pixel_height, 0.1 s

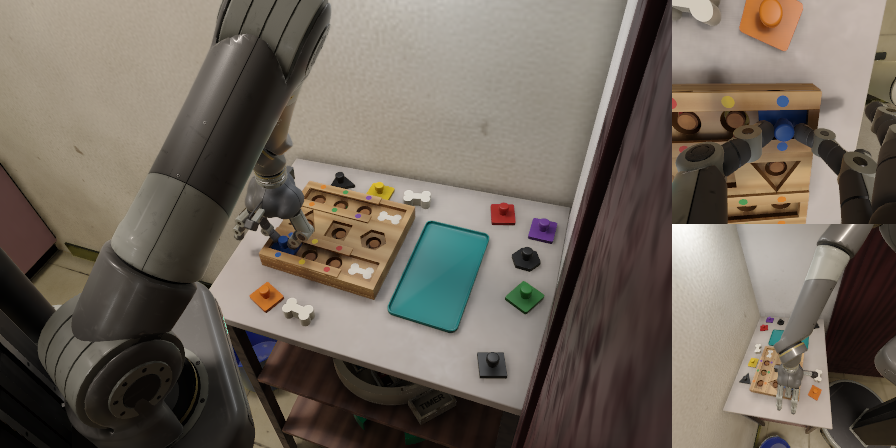R -218 850 777, -7 100 4, -88 -8 46, 19, tips 0 -23 175, 30 94 176, 0 20 178, -30 94 176. Base. Camera 914, -9 72 68, 99 12 0

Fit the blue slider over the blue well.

R280235075500501500506t500496500i500500500m500504500r500500500 B500500500
